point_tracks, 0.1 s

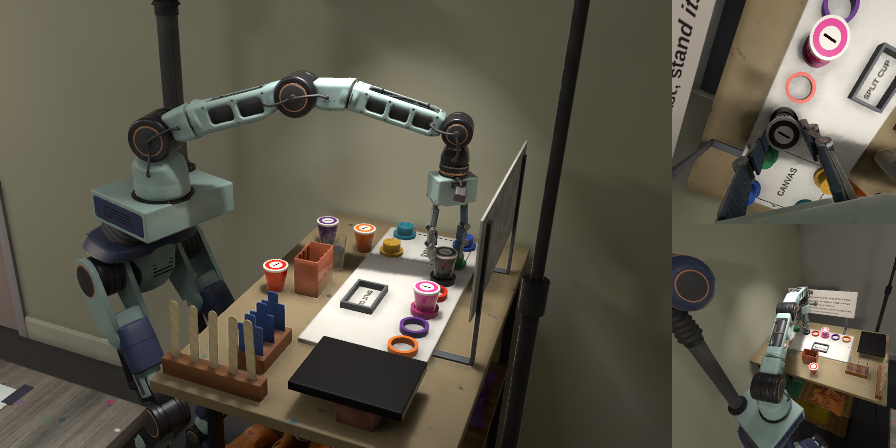R 250 58 1541, -3 91 41, -95 10 -28, 54. Base. Camera 775, 2 -91 -41
0: (449.7, 199.5, 1.492)
1: (459.4, 246.5, 1.552)
2: (429.7, 250.1, 1.531)
base: (0.000, 0.000, 0.000)

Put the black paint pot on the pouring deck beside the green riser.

0: (449.4, 201.6, 1.494)
1: (457.7, 248.7, 1.553)
2: (431.0, 252.0, 1.534)
